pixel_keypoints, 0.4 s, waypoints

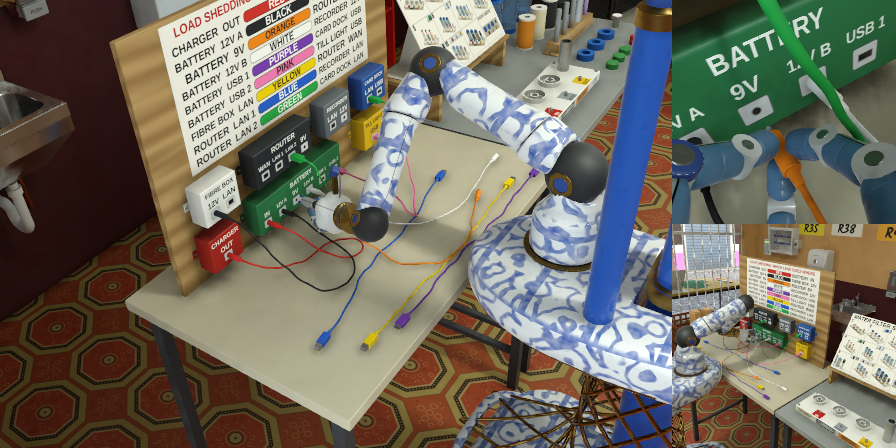R -53 -41 1585, -47 -16 87, 79 36 50, 7, tips 0 -12 144, 10 4 145, -11 4 145. Base. Camera 975, -8 -80 -60

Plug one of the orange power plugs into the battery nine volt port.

R497483509466466507473471505t500513493i478489484m522489485 B500500500
